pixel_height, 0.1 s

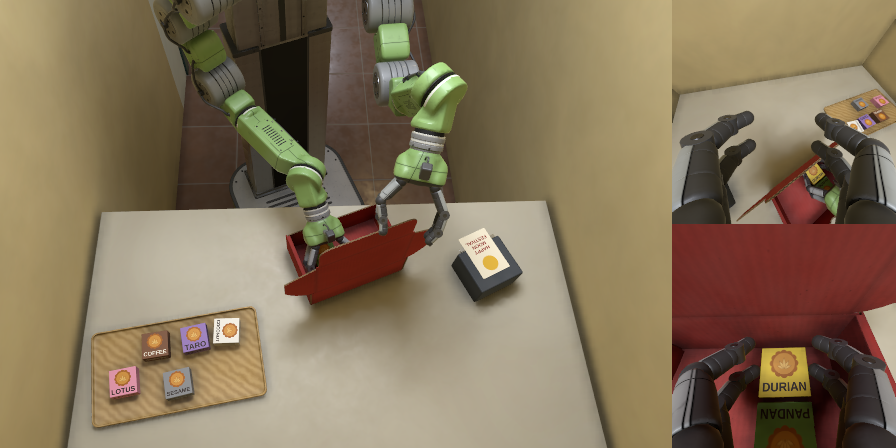R 58 1241 465, 30 66 -69, -92 0 -40, 62, tips 18 -39 146, 18 39 147, -18 37 146, -18 -37 146. L 172 899 424, -16 64 -75, -98 0 20, 68, tips 18 42 147, 18 -42 147, -18 -42 147, -18 42 147. Base. Camera 1288, 4 90 43, 100 -5 0

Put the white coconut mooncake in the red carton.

R335270070500500500502t500498500i500502500m500504500r500496501 L406230389500500500501t500500500i500500500m500500500r500500500
